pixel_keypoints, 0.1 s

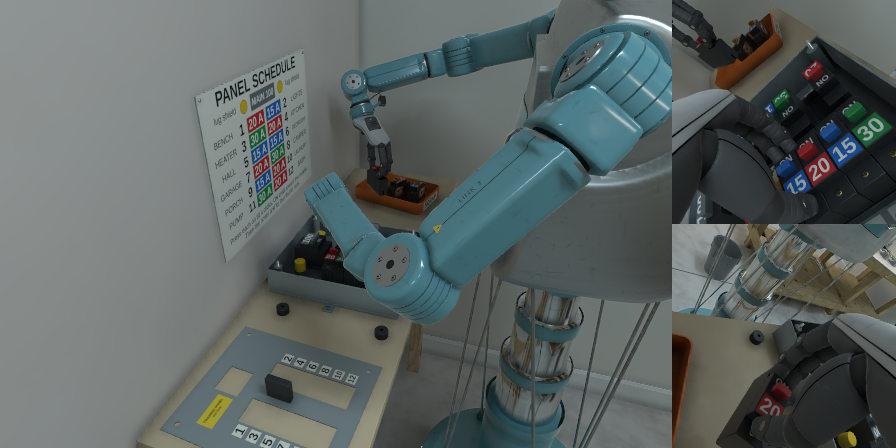R 110 -147 1209, 3 86 51, 41 46 -79, 37, tips 16 20 124, 23 72 125, 6 72 125. L 40 70 980, 3 86 52, -32 50 -80, 40, tips 15 -18 125, 24 -73 126, 7 -73 126. Base. Camera 631, -3 -86 -51

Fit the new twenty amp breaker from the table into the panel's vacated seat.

R542339466538402464545411472t503535488i498481495m499482493 L517474499513560496522535502t500501500i499498500m500499500 B500500500
